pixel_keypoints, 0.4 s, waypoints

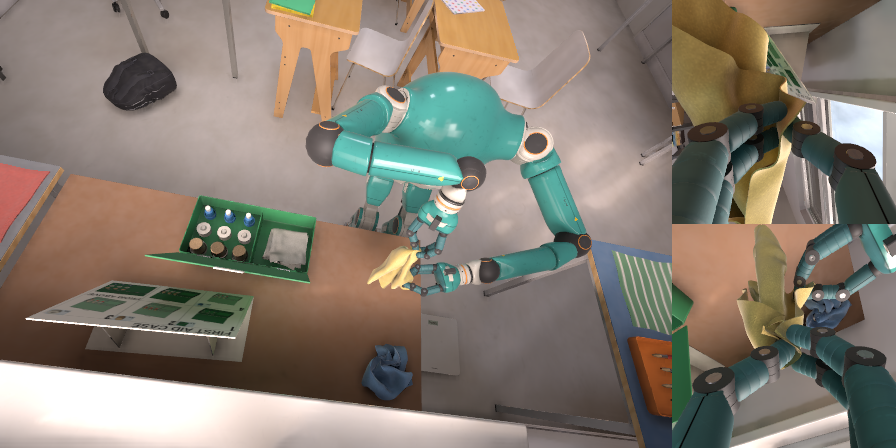R 207 62 792, -27 70 66, 84 50 -19, 0, tips 0 0 144, 12 10 148, -12 12 144. L 207 170 897, -99 15 -3, 14 82 -56, 0, tips 0 4 147, 12 -6 147, -12 -6 148. Base. Camera 1028, 18 -43 -89

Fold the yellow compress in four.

R599482496577533497584537499t500512492i500485493m500495498 L626576456583589487582579485t500489495i500508497m500509497 B500500500
